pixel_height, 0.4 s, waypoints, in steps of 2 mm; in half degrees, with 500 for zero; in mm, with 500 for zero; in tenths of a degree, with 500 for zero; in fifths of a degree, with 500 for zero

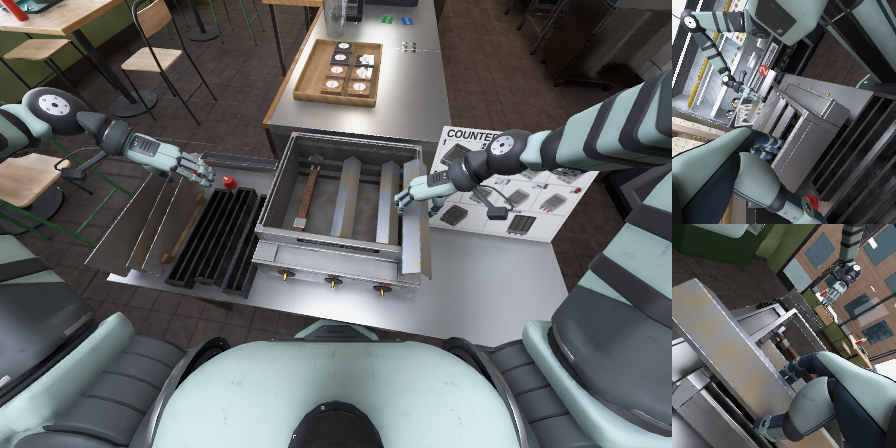R 181 432 277, 0 100 -1, -99 0 16, 51, tips 12 5 105, 19 69 106, 4 69 105, -8 37 47. L -334 393 335, 11 98 16, -98 9 16, 81, tips 13 10 103, 18 -89 104, 3 -89 105, -11 -90 102. Base. Head 0 60. Camera 1388, 0 87 49, 100 0 0

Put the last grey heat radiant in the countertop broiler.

R349184480501500500485t502541490i499478496m500479494r500500500 L187180498 B500500500
